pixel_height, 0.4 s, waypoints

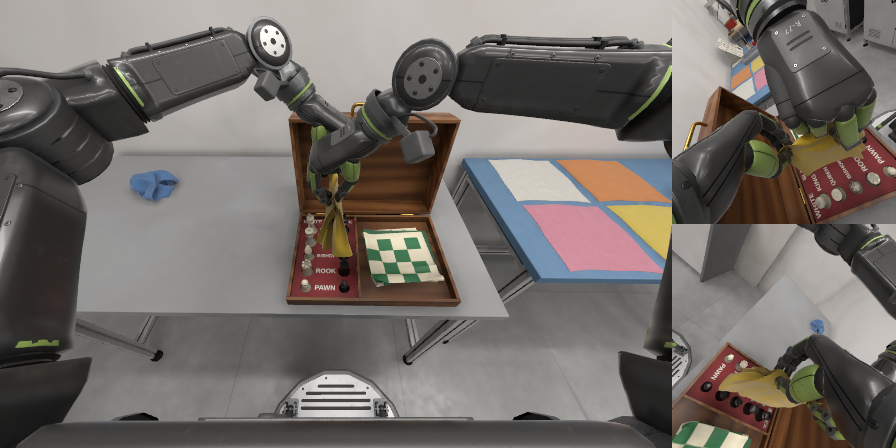R -4 276 308, -1 99 10, -100 -1 1, 0, tips 15 41 123, 24 57 125, 6 56 124, -10 43 56, -22 42 51. L -5 279 398, -1 100 -9, -100 -1 1, 0, tips 17 -44 122, 24 -57 124, 6 -57 124, -10 -43 56, -22 -42 51. Base. Head 0 49. Camera 532, 0 75 66, 100 0 0

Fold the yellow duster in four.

R333196255500500500499t503520491i498490496m499491496r500500500l501500500 L333168253t502483492i498510496m500508496r499500501l500500500 B500405500
